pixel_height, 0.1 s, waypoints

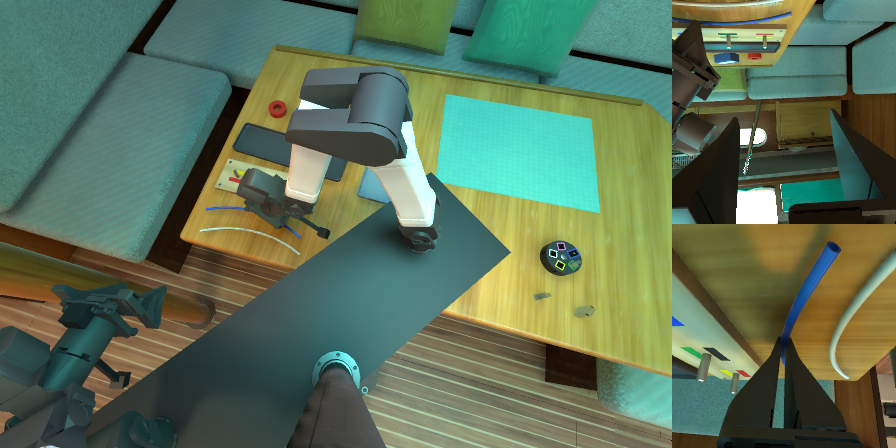R -159 734 302, -52 81 28, -47 0 -89, 4. L -354 569 91, 9 42 90, -100 5 8, 75. Camera 760, 0 93 36, 100 0 0

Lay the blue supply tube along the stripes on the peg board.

R270214051499501499496
